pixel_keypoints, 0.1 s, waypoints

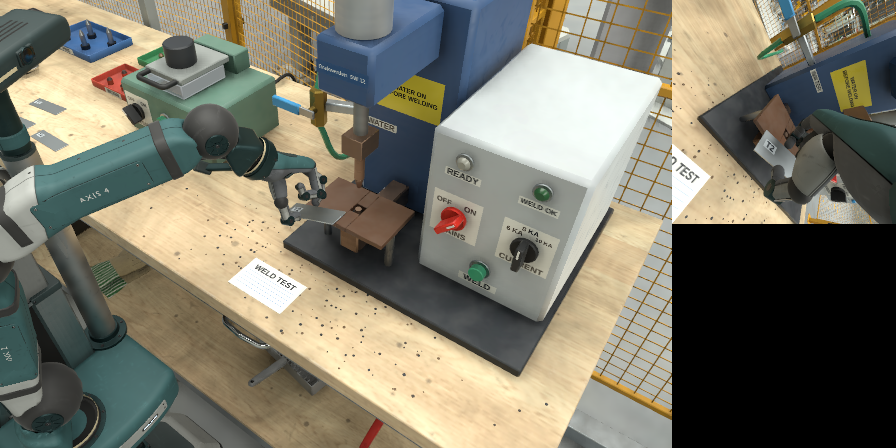R -44 -16 927, 32 84 44, 64 -54 55, 19, tips 17 23 107, 17 69 108, 7 45 63. Camera 1673, -1 -74 -68

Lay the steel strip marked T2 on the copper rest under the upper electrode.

R480372551501469552508457543t500508497i501491497m500500500
